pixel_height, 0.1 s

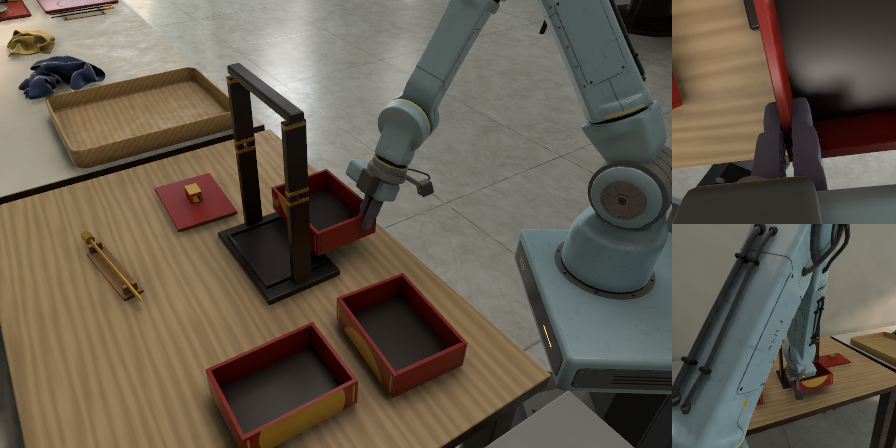R 54 596 789, -34 91 -22, -54 0 84, 5. Base. Camera 676, 0 61 79, 100 0 0

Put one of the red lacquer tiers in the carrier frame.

R360222079500500501495 B500500500
